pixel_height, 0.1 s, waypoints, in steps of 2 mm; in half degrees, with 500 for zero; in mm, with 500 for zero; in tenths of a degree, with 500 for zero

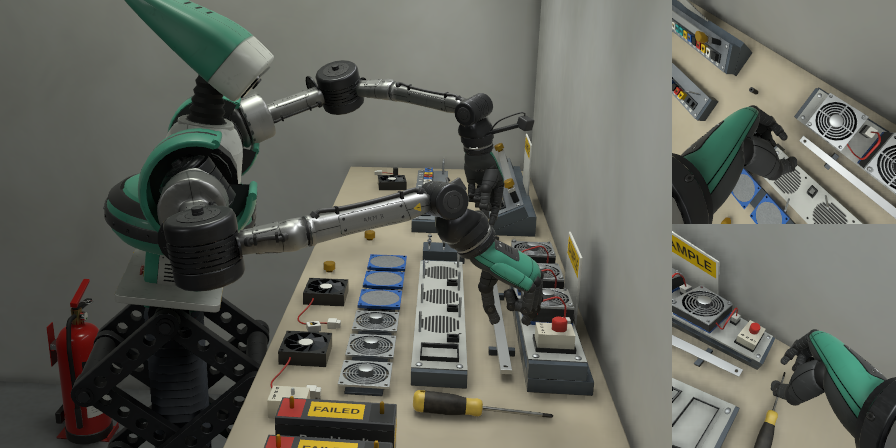R 256 511 1126, 3 99 15, 99 -1 -13, 17, tips 15 24 124, 15 69 125, 7 44 74, -10 40 66, -22 39 59. L 308 511 1612, -12 87 -47, -44 -47 -76, 17, tips 15 -24 125, 15 -70 125, 6 -43 74, -10 -40 66, -22 -40 59. Base. Camera 1509, 0 31 95, 100 1 0

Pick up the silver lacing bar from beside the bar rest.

R510314499500500500499t500500500i500500500m500500500r500500500l500500500 L487216498501500500499t500500500i500501500m500500500r500499500l500500500 B499488497
